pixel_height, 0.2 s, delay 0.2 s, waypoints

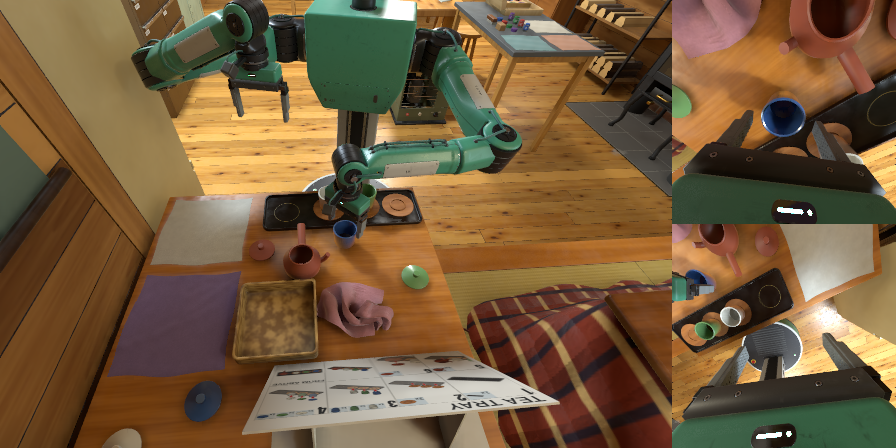R -177 412 715, 0 100 0, -98 0 18, 110. L 40 638 542, 1 100 1, -77 0 64, 88. Base. Camera 725, 2 76 65, 100 -2 0

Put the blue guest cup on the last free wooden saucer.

R262113313 L344230057500500500503
